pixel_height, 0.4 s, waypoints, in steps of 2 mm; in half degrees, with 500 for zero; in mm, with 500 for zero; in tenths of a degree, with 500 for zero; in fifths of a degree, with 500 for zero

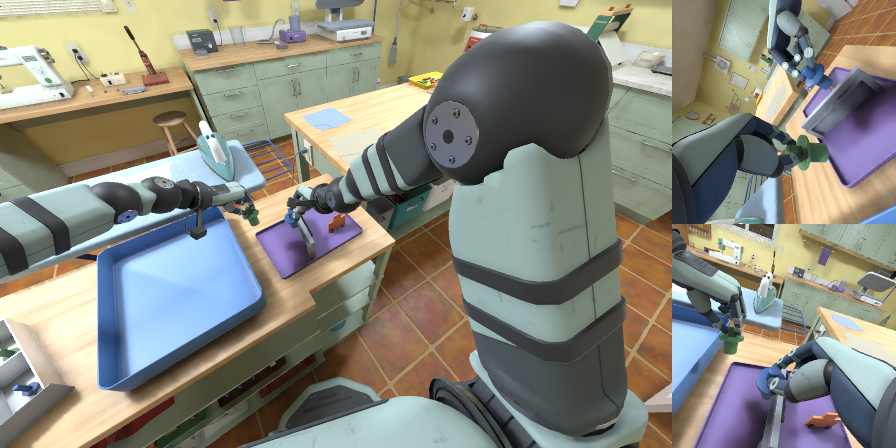R -107 421 398, -52 85 -6, -22 -7 97, 1, tips 14 31 104, 19 53 108, 5 36 63, -8 33 56. L -242 432 424, 9 95 29, -73 26 -63, 1, tips 16 -31 104, 19 -53 108, 5 -37 63, -8 -34 55. Base. Head -14 49. Camera 1406, 0 76 65, 100 0 0

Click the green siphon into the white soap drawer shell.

R288217493500495500499t503514495i499486495m500500500r500500500 L239204490513523521499t502488495i498512497m500500500r500500500 B500500500 E501500
